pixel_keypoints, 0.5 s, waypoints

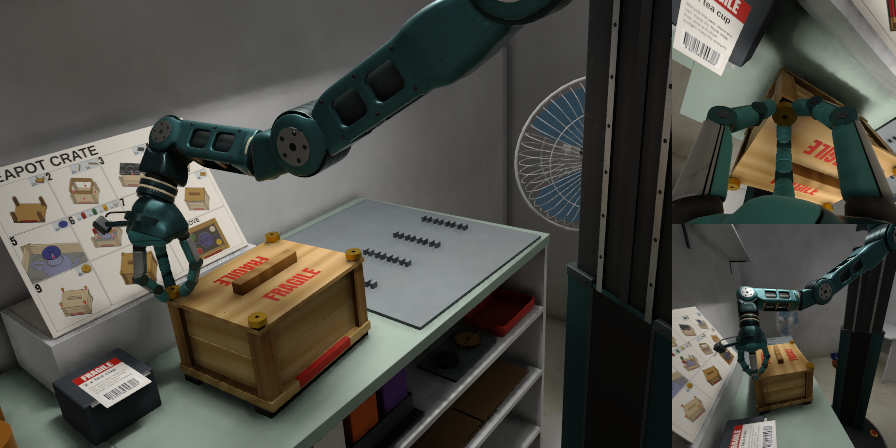R -270 106 1000, 11 92 37, 58 -37 73, 21, tips 0 -18 152, 16 9 152, -16 9 152. Base. Camera 619, -11 -92 -37

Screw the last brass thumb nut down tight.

R321493501326597512348589490t500530482i467480475m534480473 B500500500
